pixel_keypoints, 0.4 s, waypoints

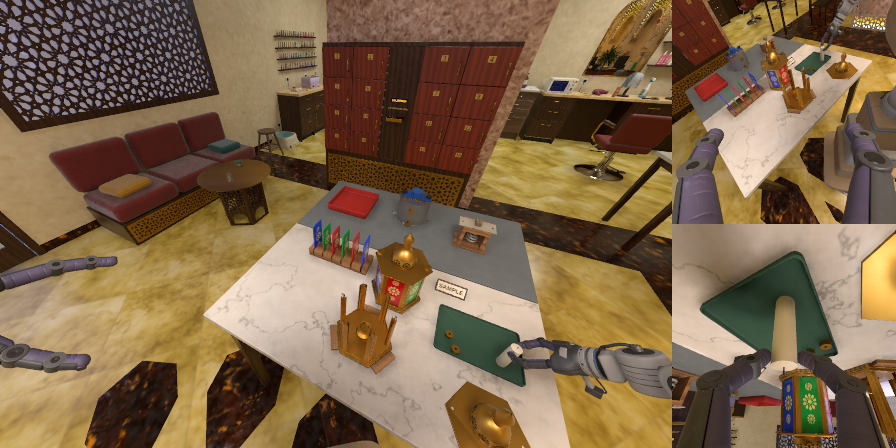R 507 353 626, -32 34 89, -84 34 -43, 26, tips 0 -21 147, 0 21 147. L -343 114 315, 73 19 66, 35 73 -59, 126, tips 0 75 146, 0 -74 147. Base. Camera 766, 0 -78 -63

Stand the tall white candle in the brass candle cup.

R733698495682682490677690502t500511495i500483494 L115628501239703501270555500 B500500500
